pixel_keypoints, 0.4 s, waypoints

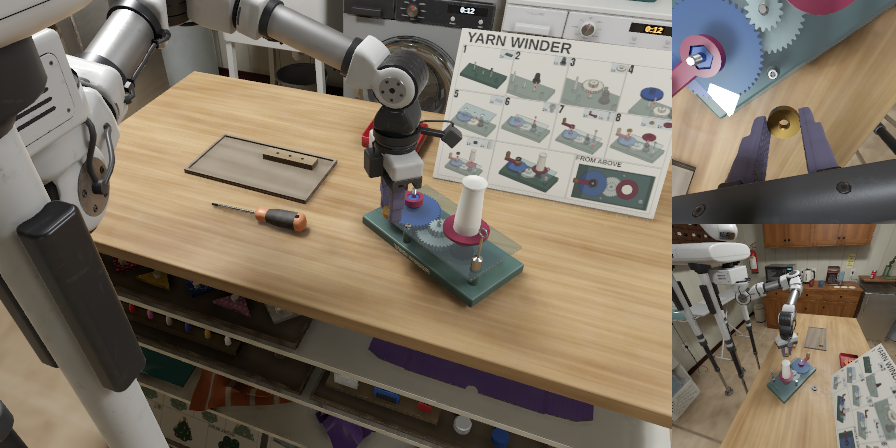R 90 -27 874, 1 77 64, 27 62 -74, 28. Base. Camera 1470, -1 -77 -64

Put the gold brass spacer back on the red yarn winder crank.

R582338556567425541585435563 B500500500
